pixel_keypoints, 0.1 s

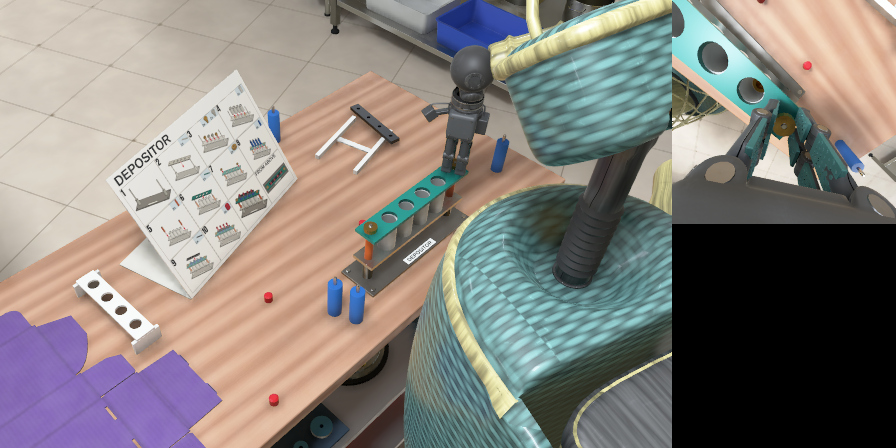R 257 -136 1439, -2 69 72, 31 -69 66, 24. Base. Camera 1106, 2 -69 -72

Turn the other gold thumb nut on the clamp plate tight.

R626338500616409506619401494 B500500500
